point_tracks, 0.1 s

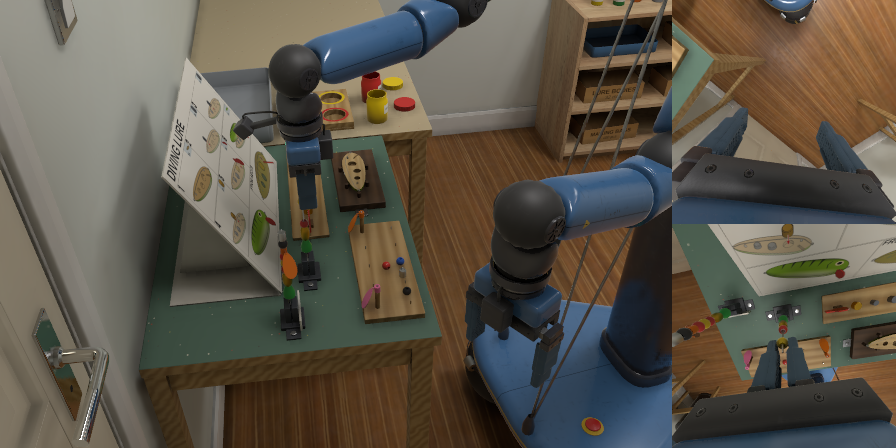R -46 -43 1109, 6 79 62, -10 -61 79, 14. L 222 164 879, 5 78 62, 65 45 -62, 94. Camera 814, -5 -79 -62
0: (300.1, 132.8, 1.035)
1: (307.3, 202.6, 1.095)
2: (305.8, 190.6, 1.122)
10: (516.9, 282.3, 0.805)
11: (543.1, 375.7, 0.844)
12: (472.3, 326.2, 0.914)

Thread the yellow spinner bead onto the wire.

0: (301.3, 144.8, 1.048)
1: (308.0, 212.6, 1.110)
2: (306.7, 201.8, 1.134)
10: (516.8, 282.4, 0.805)
11: (543.1, 375.8, 0.844)
12: (472.3, 326.2, 0.914)
